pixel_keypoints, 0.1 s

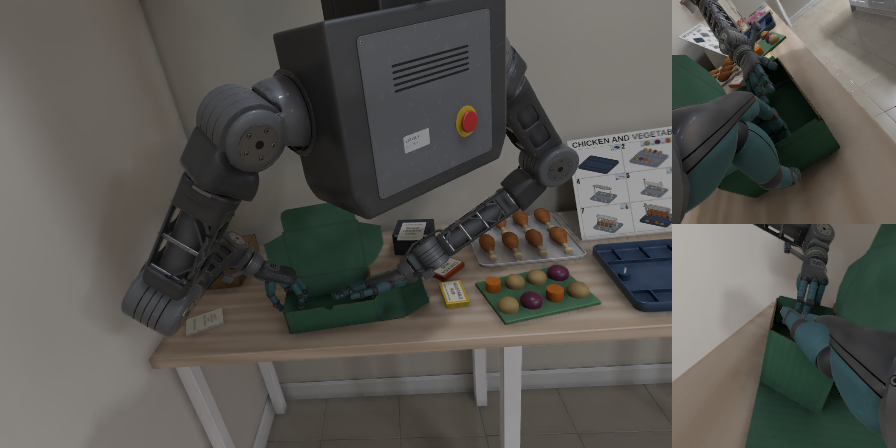R 90 238 1061, -27 96 10, -96 -28 10, 30, tips 56 104 74, 27 144 97, 4 154 102, -18 145 97. L -122 217 1088, 25 87 42, -97 22 12, 36, tips 15 -21 124, 24 -72 125, 6 -72 125, -10 -40 66. Base. Camera 680, -18 -89 -42

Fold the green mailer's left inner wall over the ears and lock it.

R546570502541638502526632501t500500500i500500500m500500500r500499500 L439565501446623499462618501t500487500i500501500m500499501r501500500 B500500500
